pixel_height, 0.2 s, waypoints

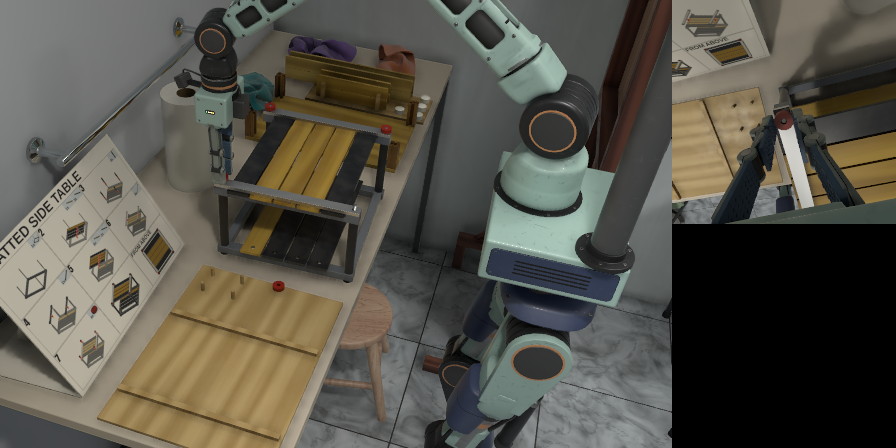R -164 837 1183, 0 100 0, 24 0 97, 23. Camera 1049, 4 63 78, 100 -7 0

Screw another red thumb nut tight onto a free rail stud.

R221169210500554500495
